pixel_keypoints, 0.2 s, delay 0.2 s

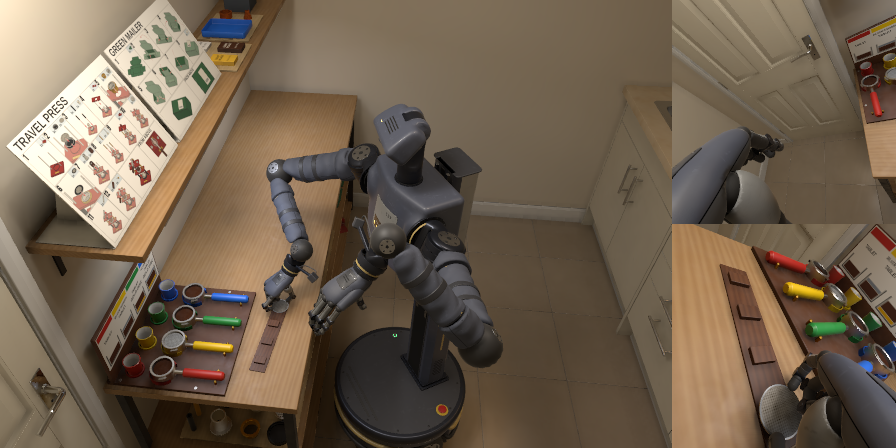R -189 277 1852, 0 75 66, -84 36 -41, 31, tips 15 15 108, 15 78 110, 6 44 69, -10 41 62, -21 40 56. L 5 199 1221, 1 75 66, 92 -27 29, 96, tips 15 12 123, 21 -106 124, 4 -106 125, -13 -107 122, -28 -104 102. Base. Camera 1440, -1 -75 -66

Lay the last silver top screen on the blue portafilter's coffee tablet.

R441584499448617497438624500t501504500i501496499m500500499r499500499l501500499 L501577500 B500500500
